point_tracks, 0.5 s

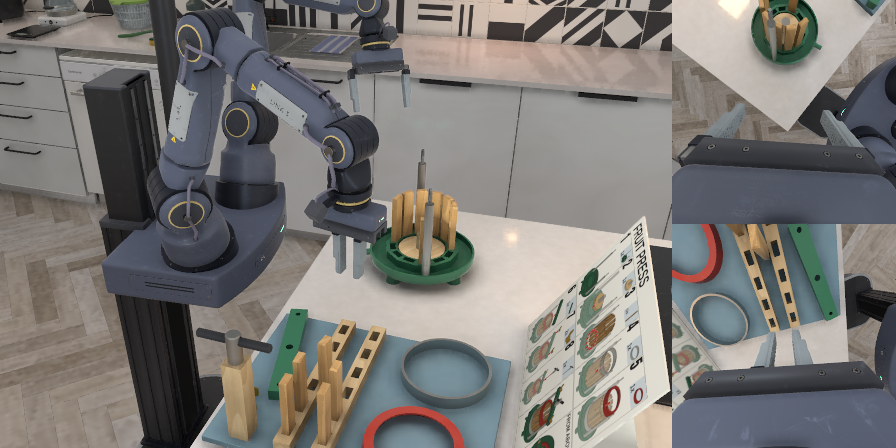R 23 72 1110, 1 87 49, -86 -24 45, 22. L 105 -274 1537, 11 99 10, -97 13 -22, 110. Base. Camera 789, -1 -87 -49
0: (348.6, 202.1, 1.051)
1: (359.9, 270.0, 1.100)
2: (337.6, 263.0, 1.119)
10: (375.4, 50.2, 1.524)
11: (353.6, 106.1, 1.522)
12: (407.6, 100.9, 1.551)
base: (0.000, 0.000, 0.000)

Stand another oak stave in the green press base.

0: (323.4, 241.4, 0.957)
1: (337.5, 313.7, 1.006)
2: (313.5, 305.6, 1.025)
10: (375.3, 50.2, 1.523)
11: (353.5, 106.1, 1.522)
12: (407.5, 100.9, 1.551)
